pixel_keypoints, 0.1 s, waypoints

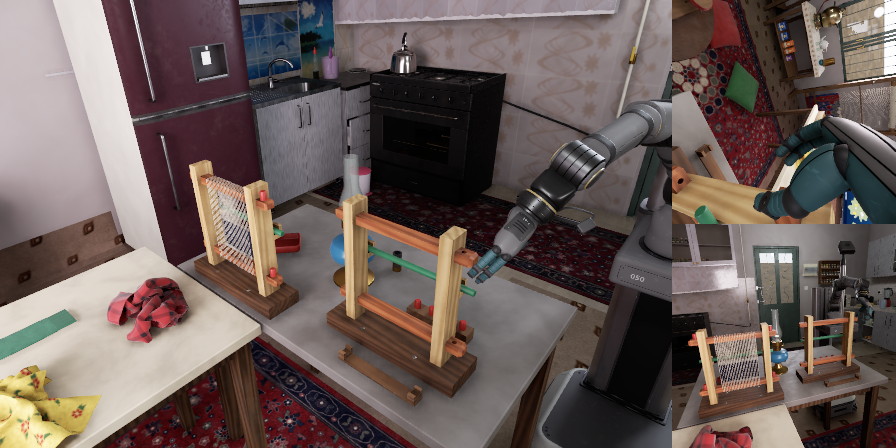R 256 76 769, -32 62 72, -66 40 -64, 42, tips 13 12 105, 18 67 105, 3 66 105. Base. Camera 1532, -4 -88 -47

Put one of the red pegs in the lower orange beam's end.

R692560551657603545640630543t500499500i500500500m500500500 B500500500
